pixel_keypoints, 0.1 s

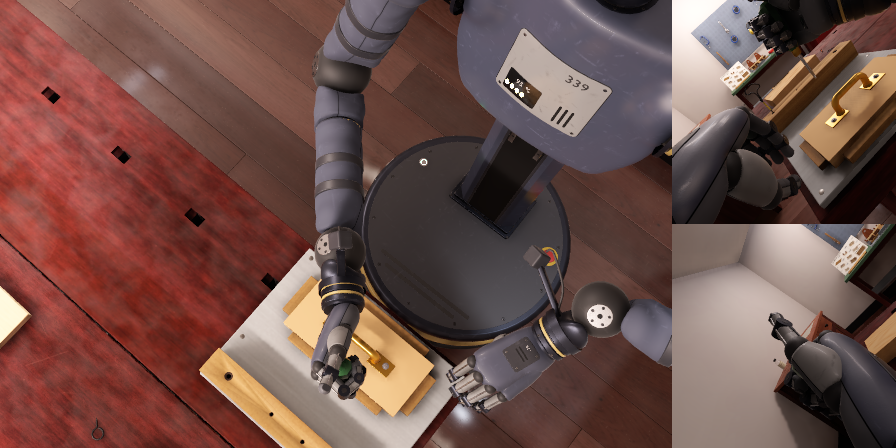R 49 223 963, 64 67 -38, -77 57 -28, 0, tips 68 94 79, 22 39 72, 5 33 60, -12 32 53, -28 33 50. L 189 218 1105, -33 43 84, 80 -34 49, 20, tips 15 -29 125, 21 -64 125, 4 -64 125, -12 -65 122, -28 -67 110. Base. Camera 1197, 1 -27 -96

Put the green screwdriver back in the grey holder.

R443660501507754501495769501t496502500i500501494m500503496r500502496l500502497 L672686500639713500619731500 B500500500
